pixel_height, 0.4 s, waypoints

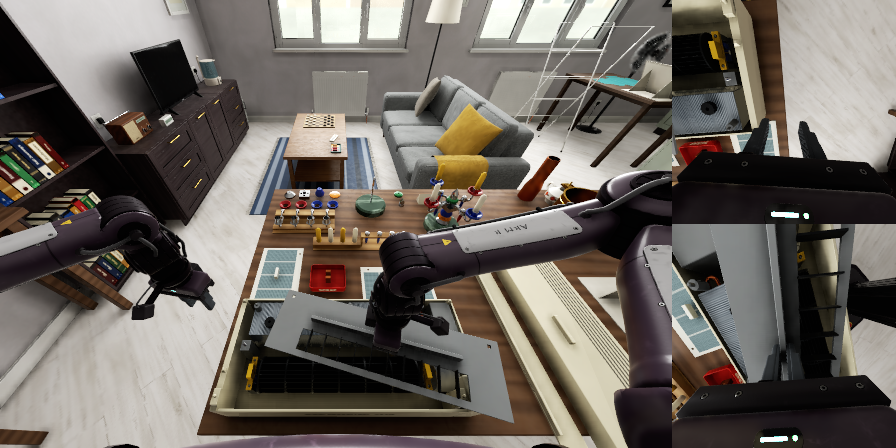R 108 561 185, 1 100 0, -26 0 -97, 7. L -339 543 258, 0 100 0, -99 0 17, 42. Base. Head 0 45. Camera 755, 0 71 70, 100 0 0

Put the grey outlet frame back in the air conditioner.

R350345194500470500493 L200302211500500500500 B500500500
